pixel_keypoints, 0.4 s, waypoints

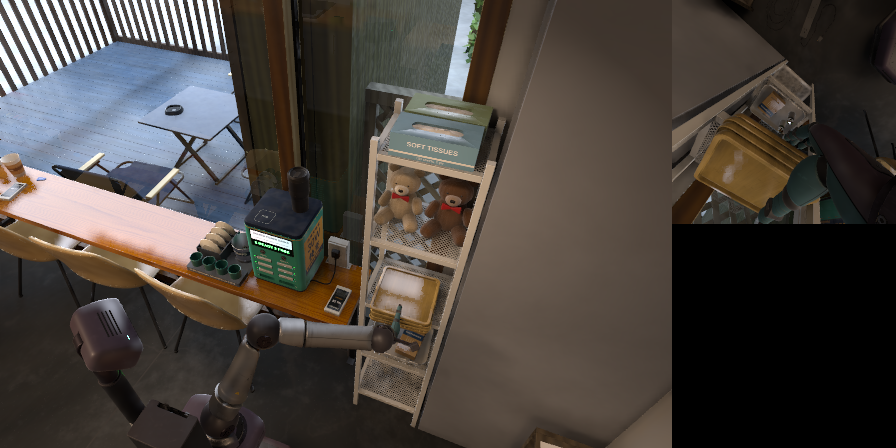R 216 337 1525, 36 -52 78, -6 82 57, 96, tips 15 -12 123, 21 106 124, 4 107 125, -12 106 121, -27 101 104. Base. Camera 1474, 0 -73 -68

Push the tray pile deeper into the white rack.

R554661517565609517561643515t500500500i500500500m500500501r500500500l500503498 B500500500
